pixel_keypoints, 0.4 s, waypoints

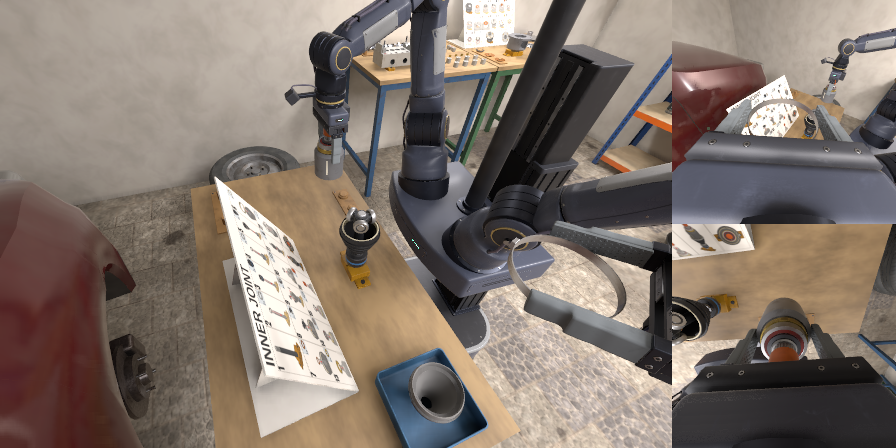R -18 -188 781, -3 70 71, -38 -67 64, 76. L 199 38 279, -79 -32 52, 60 -55 58, 92. Base. Camera 656, 4 -70 -71

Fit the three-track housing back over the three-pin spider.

R518313292523413315506382319 L888662499727515488705620513 B500500500
